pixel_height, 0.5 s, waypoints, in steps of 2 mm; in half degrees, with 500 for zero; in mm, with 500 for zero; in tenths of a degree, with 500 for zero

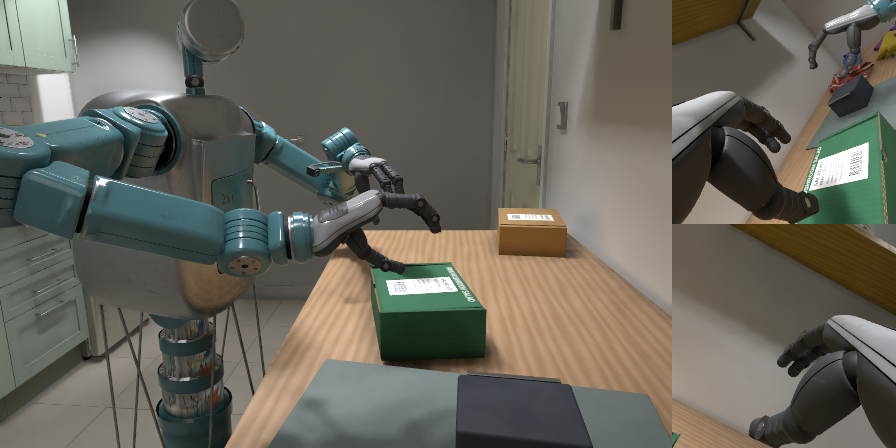R 97 177 668, 82 55 18, 57 -81 -13, 60, tips 15 9 124, 21 84 125, 4 84 125. L 85 187 968, 25 85 -47, -40 53 75, 60, tips 15 -9 124, 21 -84 125, 4 -84 125. Base. Camera 1230, -1 21 98, 100 4 0

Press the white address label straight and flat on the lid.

R411243527500500500501t500499500i500500500m500500500 L383209522t500500500i500500500m500500500 B500500500
